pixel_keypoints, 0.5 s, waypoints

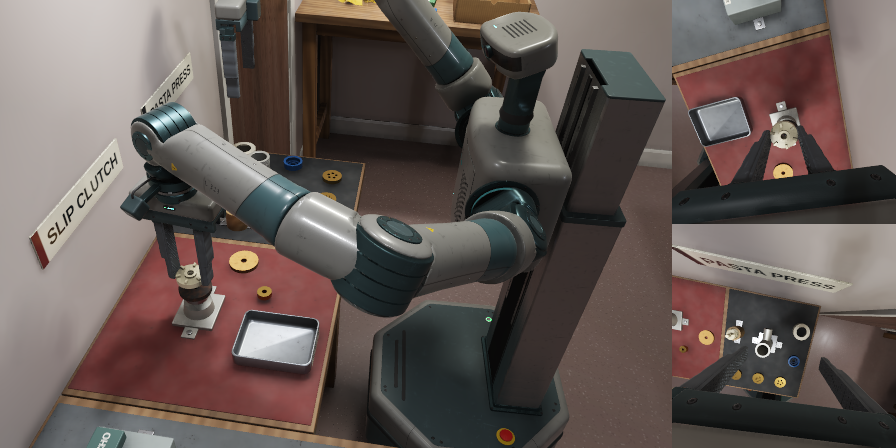R -195 -305 1170, -3 77 64, 10 -63 77, 128. L -237 79 923, -4 77 64, -97 -19 17, 47. Base. Camera 770, 4 -77 -64

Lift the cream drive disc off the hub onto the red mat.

R401192499397303499413257499 L338583429333659435367671436 B500500500
